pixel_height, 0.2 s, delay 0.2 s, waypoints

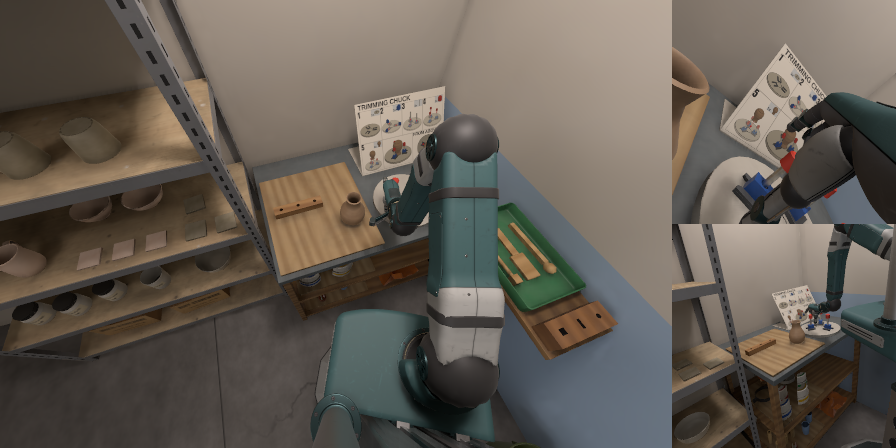R 187 737 589, 5 85 52, -3 -52 86, 72, tips 15 -12 123, 16 106 124, 6 44 74. Camera 869, 0 85 53, 100 0 0

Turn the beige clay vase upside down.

R383197125508512533501t500500500i500500500m499500500
